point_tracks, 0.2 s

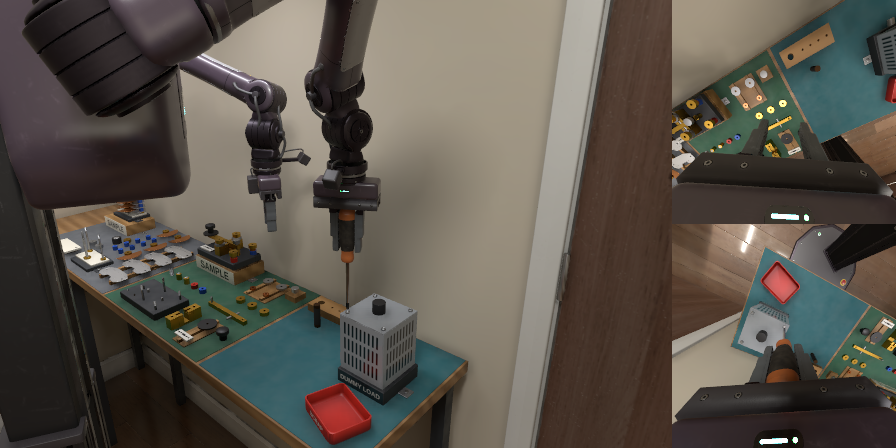R 20 36 882, 1 93 36, -98 -7 20, 29. L -153 -4 1143, 1 93 36, 24 35 -91, 44. Base. Camera 647, -1 -93 -36
0: (346.2, 178.5, 0.839)
1: (359.7, 243.9, 0.877)
2: (333.1, 241.9, 0.887)
10: (266.2, 171.5, 1.100)
11: (271.2, 226.1, 1.114)
12: (267.9, 216.8, 1.172)
base: (0.000, 0.000, 0.000)

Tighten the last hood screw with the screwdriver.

0: (346.2, 178.4, 0.839)
1: (351.9, 242.1, 0.884)
2: (341.0, 243.4, 0.880)
10: (266.1, 171.4, 1.100)
11: (271.1, 226.1, 1.114)
12: (267.8, 216.7, 1.172)
